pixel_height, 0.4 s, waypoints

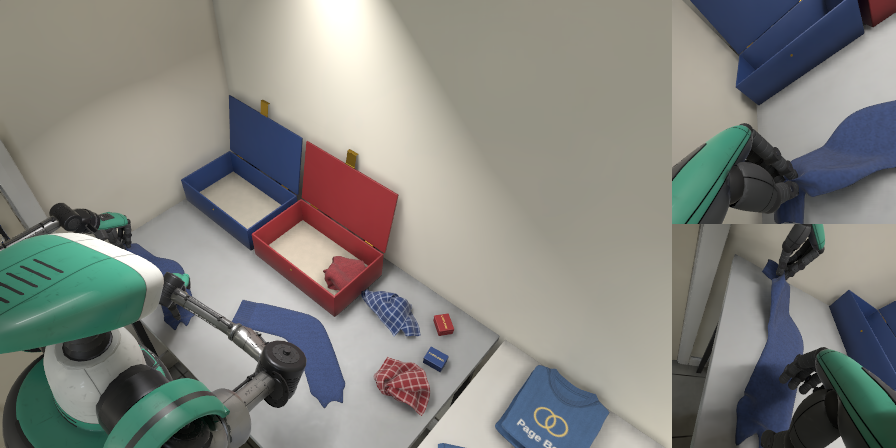R -444 1160 804, 1 100 0, -33 0 94, 58, tips 15 10 124, 21 83 126, 4 83 125, -13 84 121, -28 86 109. L -626 1133 998, -1 100 0, -55 0 -83, 0, tips 16 -37 125, 22 -51 126, 4 -49 127, -12 -47 122, -28 -48 109. Base. Camera 1205, -1 73 69, 100 1 0

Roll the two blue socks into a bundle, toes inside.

R174307031500498500501t500500500i500500499m500500500r500500500l501500500 L124243073t501478492i498512495m501506497r500500500l500500500 B500500500
